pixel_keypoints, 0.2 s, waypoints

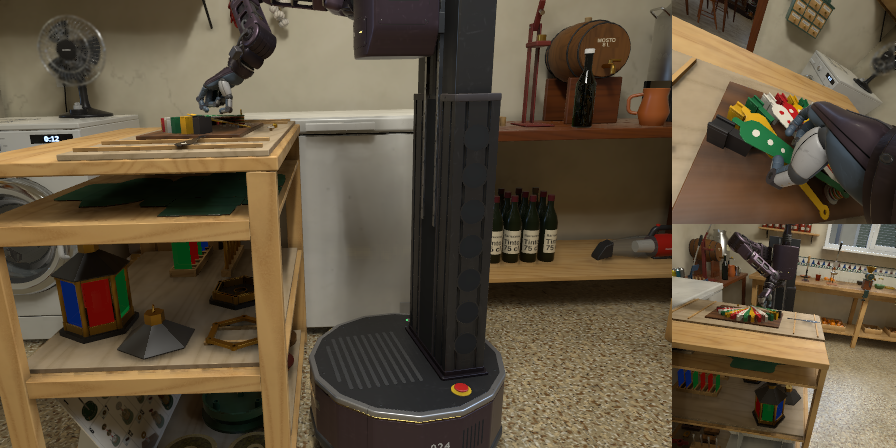R -294 -264 1172, -13 99 10, -91 -16 38, 19, tips 14 17 90, 14 61 91, 5 36 63, -8 34 55, -18 33 50. Base. Camera 944, -2 -96 -27

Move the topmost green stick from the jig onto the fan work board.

R383265503383340503372339501t500502500i500495500m500500499r500501500l500500500 B500500500
